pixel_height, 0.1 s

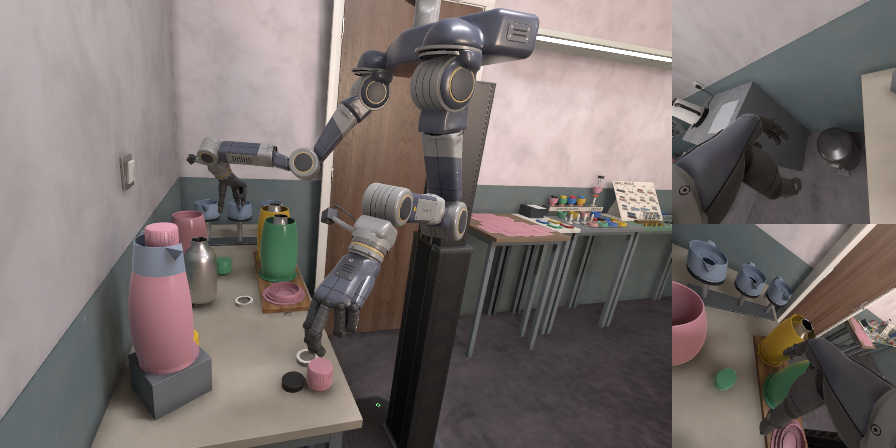R -354 342 1261, 3 100 1, 35 -1 94, 96, tips 15 -12 123, 23 104 125, 6 107 125, -10 40 66, -21 39 60. L 20 346 513, 1 100 0, 59 -1 80, 61, tips 15 -9 124, 24 -85 125, 6 -85 125, -10 -40 66, -21 -39 59. Base. Camera 635, 2 29 96, 100 -8 0

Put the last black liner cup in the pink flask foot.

R230205293t499500500i500502500m500500501r500500500l500500500 L328336281500508500507t500504500i500497500m500497500r500500500l500500500 B500500500
